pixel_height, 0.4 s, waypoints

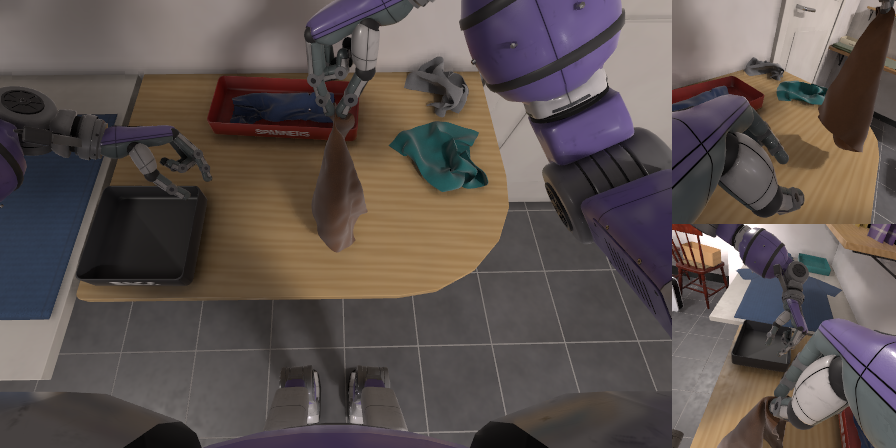R -1 306 293, -8 93 -36, -98 0 22, 0, tips 15 39 124, 17 53 124, 6 45 63, -10 43 56. L -238 473 285, 55 68 -48, -66 0 -75, 17, tips 15 -24 125, 15 -70 126, 6 -44 75, -10 -40 66. Base. Head 0 66. Camera 639, 0 91 41, 100 0 0

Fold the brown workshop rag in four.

R336112334500469500500t501514495i503487495m500500500r500500501 L202183164496502496499t500499499i500500500m500500500r500500500 B500500500 E500499
